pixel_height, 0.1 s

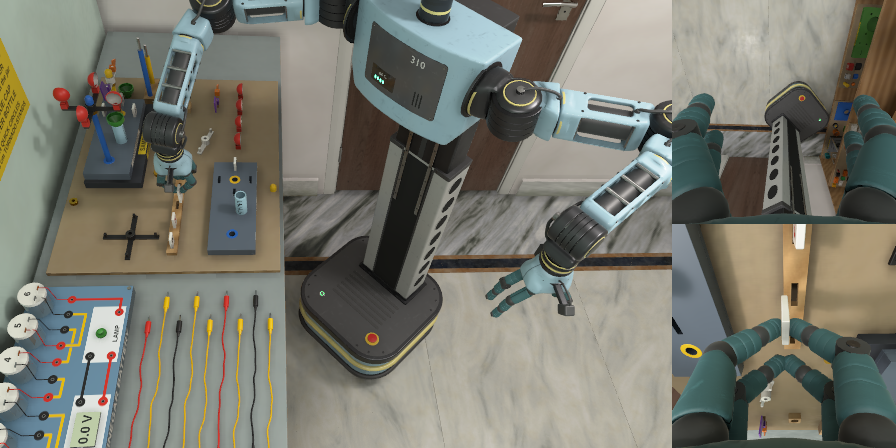R -294 1054 917, -1 98 21, -100 0 -7, 0, tips 19 -7 131, 19 9 131, -19 6 130, -19 -5 130. L 442 901 532, 0 100 0, -100 0 -10, 112, tips 19 66 131, 19 -66 131, -19 -66 131, -19 66 131. Base. Camera 1139, 7 79 61, 100 -8 0

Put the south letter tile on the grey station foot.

R198171101500500500500t500514493i500477487m500481489r500519488 L526301239 B500500500
